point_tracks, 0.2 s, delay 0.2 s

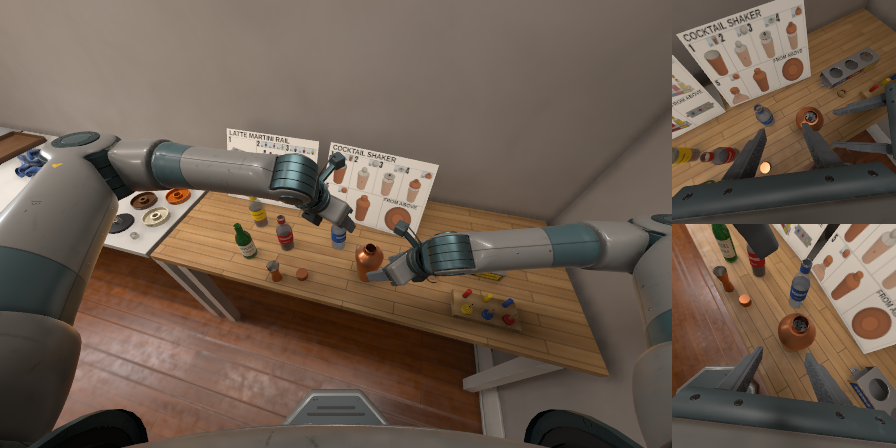R 132 125 674, -30 27 92, 80 -46 40, 77. L 9 -7 634, 30 26 92, 81 45 -39, 66. Base. Head 0 49. Camera 1568, 0 -66 -76
0: (405.4, 262.0, 0.564)
1: (368.7, 276.3, 0.655)
2: (393.2, 258.3, 0.693)
10: (322.8, 205.7, 0.524)
11: (351.7, 227.6, 0.617)
12: (325.6, 213.4, 0.651)
base: (0.000, 0.000, 0.000)
head: (0.000, 0.852)

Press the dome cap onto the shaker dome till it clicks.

0: (359.6, 265.4, 0.566)
1: (329.1, 282.1, 0.652)
2: (355.5, 261.6, 0.695)
10: (280.7, 183.6, 0.471)
11: (321.5, 208.8, 0.564)
12: (293.9, 194.0, 0.598)
